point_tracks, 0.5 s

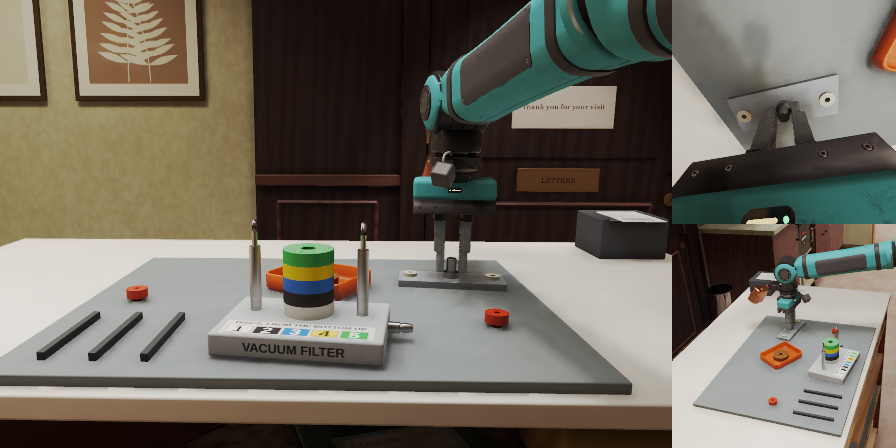R 165 55 784, 0 99 17, -99 -2 15, 20. Base. Camera 231, 0 -99 -17
0: (453.2, 177.8, 0.764)
1: (464.8, 262.1, 0.781)
2: (436.1, 261.2, 0.787)
base: (0.000, 0.000, 0.000)

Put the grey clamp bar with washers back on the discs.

0: (453.2, 167.1, 0.760)
1: (457.7, 251.8, 0.779)
2: (443.2, 251.4, 0.782)
